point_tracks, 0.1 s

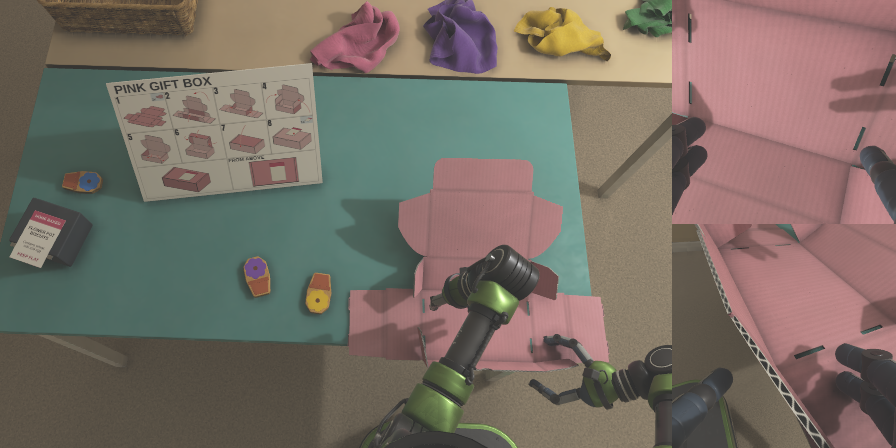R 438 292 1271, -72 -22 65, 41 -90 15, 77, tips 0 -48 145, 12 46 147, -12 47 147. L 268 159 1239, 21 30 93, -97 15 17, 116, tips 0 67 146, 12 -66 147, -12 -66 146. Base. Camera 1309, 0 -36 -93
0: (601.5, 384.5, 1.192)
1: (535.3, 384.0, 1.264)
2: (551.7, 340.6, 1.278)
3: (0.000, -0.048, 0.145)
4: (0.012, 0.046, 0.147)
5: (-0.012, 0.047, 0.147)
10: (465.7, 289.5, 1.127)
11: (432.5, 305.1, 1.251)
12: (500.0, 296.6, 1.228)
13: (0.000, 0.067, 0.146)
14: (0.012, -0.066, 0.147)
15: (-0.012, -0.066, 0.146)
base: (0.000, 0.000, 0.000)

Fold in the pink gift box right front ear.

0: (601.2, 384.4, 1.194)
1: (535.2, 384.1, 1.264)
2: (551.3, 340.8, 1.280)
4: (0.012, 0.047, 0.147)
5: (-0.012, 0.046, 0.148)
10: (474.9, 294.6, 1.159)
11: (431.9, 296.0, 1.281)
12: (497.2, 302.6, 1.272)
13: (0.000, 0.068, 0.145)
15: (-0.012, -0.066, 0.147)
